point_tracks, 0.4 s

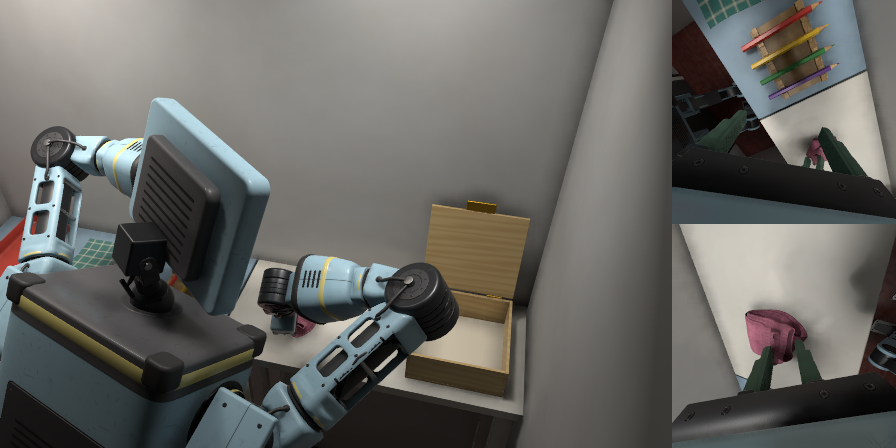R -96 206 1353, 6 39 92, -8 92 -38, 30. L -281 87 1321, 1 77 64, 81 -38 45, 100. Base. Camera 1072, -1 -77 -64
0: (283.7, 302.1, 1.243)
1: (292.4, 305.6, 1.363)
2: (289.9, 328.1, 1.344)
10: (195.6, 220.5, 1.244)
11: (228.9, 252.6, 1.348)
12: (178.1, 275.3, 1.294)
base: (0.000, 0.000, 0.000)

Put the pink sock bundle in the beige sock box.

0: (282.1, 300.7, 1.226)
1: (285.0, 305.6, 1.348)
2: (286.4, 335.0, 1.317)
10: (195.6, 220.5, 1.244)
11: (228.9, 252.6, 1.348)
12: (178.2, 275.3, 1.294)
